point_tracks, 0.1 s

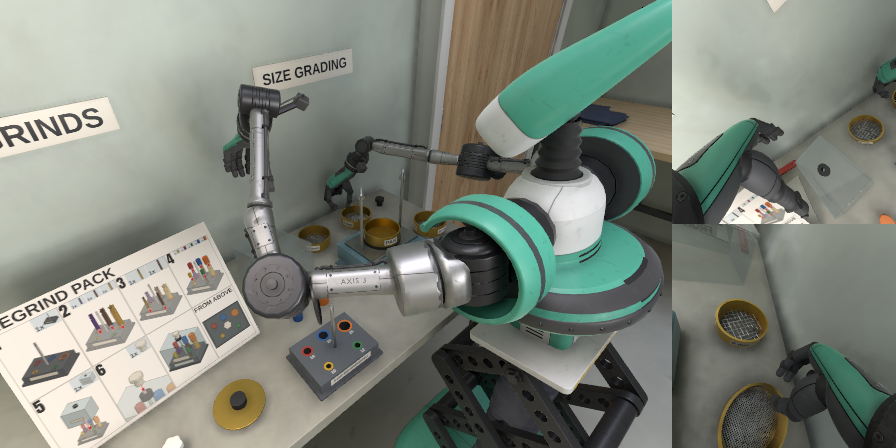R 17 -64 1230, 15 82 55, -99 11 10, 26, tips 15 26 124, 24 67 125, 7 67 125, -10 41 66, -21 39 60. L -179 -104 827, 6 83 56, 63 41 -66, 96, tips 15 12 123, 21 -106 124, 4 -106 125, -13 -107 122, -28 -104 102. Base. Camera 712, -5 -82 -56
0: (334.8, 172.3, 1.164)
1: (346.8, 203.3, 1.228)
2: (333.4, 204.9, 1.232)
3: (0.015, 0.026, 0.124)
4: (0.024, 0.067, 0.125)
5: (0.007, 0.067, 0.125)
6: (-0.010, 0.041, 0.066)
7: (-0.021, 0.039, 0.060)
10: (246.5, 125.9, 0.759)
11: (269.6, 185.9, 0.788)
12: (245.0, 169.4, 0.865)
13: (0.015, 0.012, 0.123)
14: (0.021, -0.106, 0.124)
15: (0.004, -0.106, 0.125)
16: (-0.013, -0.107, 0.122)
17: (-0.028, -0.104, 0.102)
base: (0.000, 0.000, 0.000)

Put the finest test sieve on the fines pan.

0: (335.4, 178.2, 1.176)
1: (346.5, 208.7, 1.240)
2: (334.8, 210.1, 1.244)
3: (0.015, 0.031, 0.124)
4: (0.024, 0.064, 0.125)
5: (0.007, 0.063, 0.125)
10: (246.6, 125.9, 0.759)
11: (269.7, 185.8, 0.788)
12: (245.1, 169.3, 0.865)
